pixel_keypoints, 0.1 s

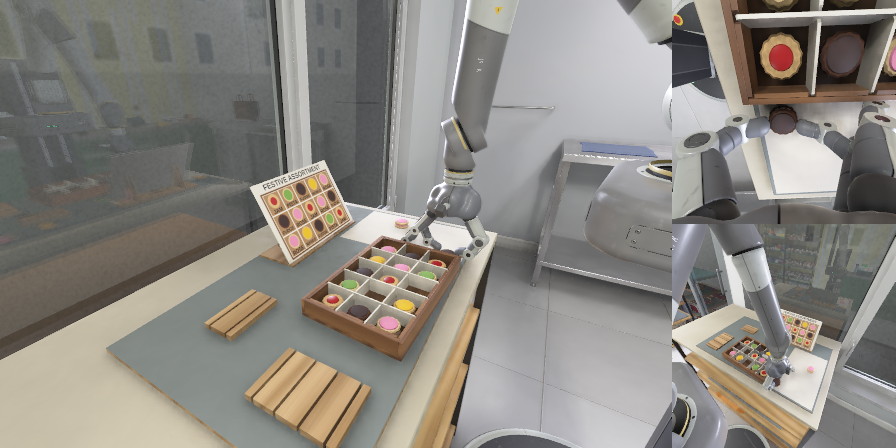R 269 68 788, 1 91 41, -77 -25 58, 32, tips 0 -30 158, 30 108 170, 0 25 160, -30 108 169. Base. Camera 414, -1 -91 -41

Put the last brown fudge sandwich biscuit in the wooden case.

R616466496617539501602533491t500502499i500504497m500495499r500494504 B500500500
